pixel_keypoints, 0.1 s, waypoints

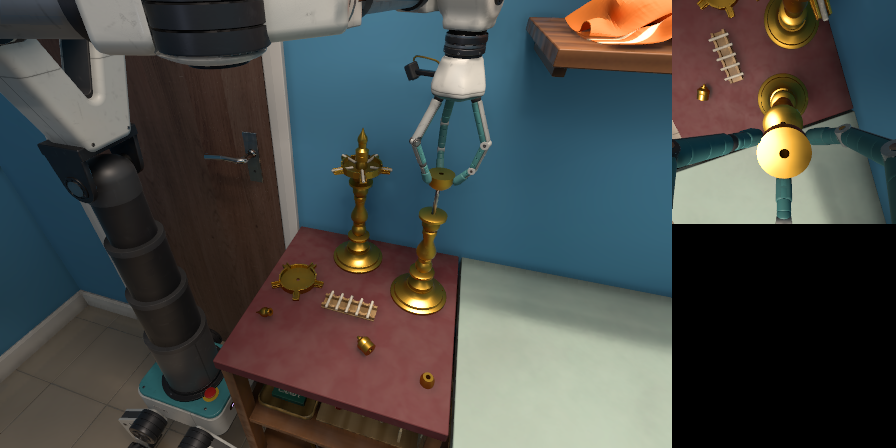R 195 -91 644, 2 80 60, 92 -24 29, 44, tips 0 -28 199, 25 15 199, -24 14 199. Camera 638, -1 -80 -60

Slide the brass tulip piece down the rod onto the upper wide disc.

R615337510591436513613429506t500516496i479487493m521487493
